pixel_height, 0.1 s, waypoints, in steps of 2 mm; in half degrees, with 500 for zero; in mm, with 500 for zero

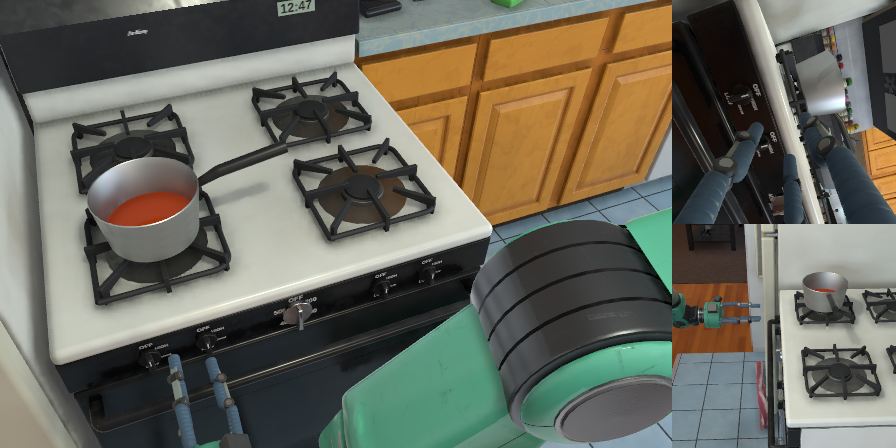R -206 756 487, -36 -1 93, -41 -90 -16, 51. Camera 1644, 0 69 73, 100 -1 0

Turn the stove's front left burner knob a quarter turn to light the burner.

R155399416502498493499
